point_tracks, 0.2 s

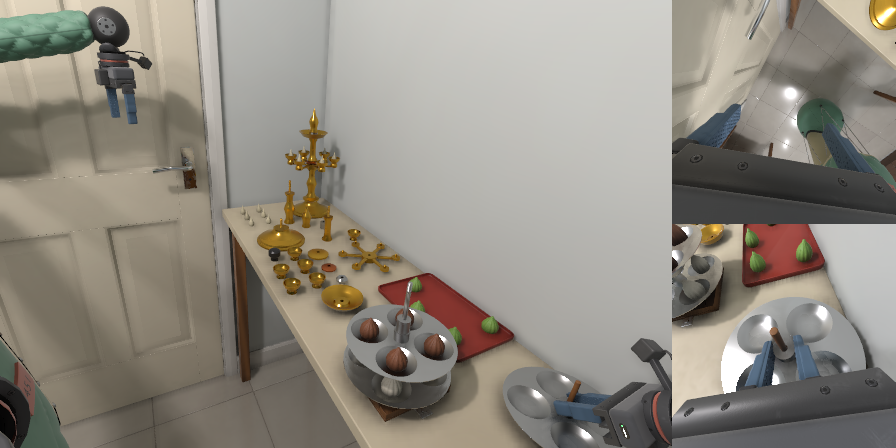R 379 292 586, -40 29 87, 88 -14 46, 26. L -565 -287 963, -7 91 40, 73 32 -60, 110. Base. Camera 521, 6 -91 -40
0: (656.2, 415.3, 0.482)
1: (560.8, 408.4, 0.576)
2: (577.4, 397.9, 0.597)
10: (114.4, 65.9, 0.915)
11: (132.1, 118.5, 0.924)
12: (113.7, 111.7, 1.003)
base: (0.000, 0.000, 0.000)

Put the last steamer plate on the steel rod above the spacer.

0: (657.3, 412.9, 0.481)
1: (566.4, 403.3, 0.580)
2: (573.6, 398.8, 0.589)
10: (114.3, 65.9, 0.915)
11: (132.1, 118.5, 0.924)
12: (113.7, 111.7, 1.002)
